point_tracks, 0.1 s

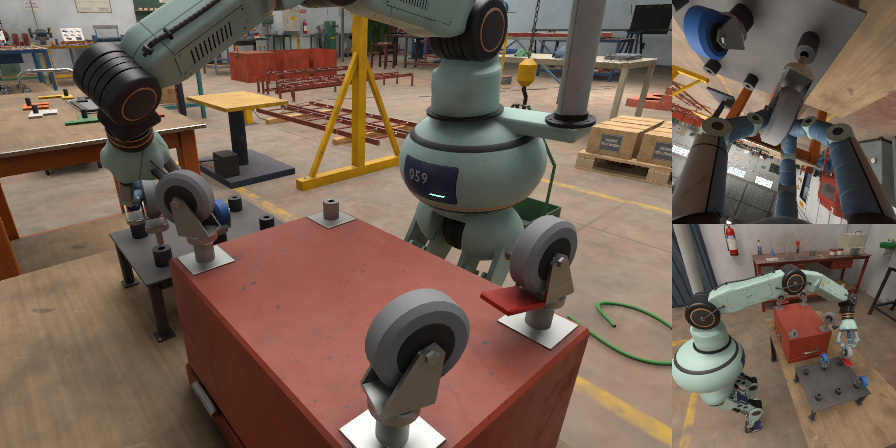R -329 -59 735, -26 44 86, -91 17 -37, 15, tips 0 -24 146, 6 9 141, -5 10 141. Base. Camera 523, -1 -91 -42
0: (133.2, 147.7, 0.632)
1: (153.9, 187.4, 0.742)
2: (132.0, 190.4, 0.729)
3: (0.000, -0.024, 0.146)
4: (0.006, 0.009, 0.141)
5: (-0.005, 0.010, 0.141)
base: (0.000, 0.000, 0.000)

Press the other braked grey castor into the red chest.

0: (151.3, 123.3, 0.615)
1: (164.5, 167.7, 0.723)
2: (143.6, 170.7, 0.709)
3: (0.000, 0.012, 0.124)
4: (-0.003, -0.015, 0.128)
5: (0.001, -0.017, 0.128)
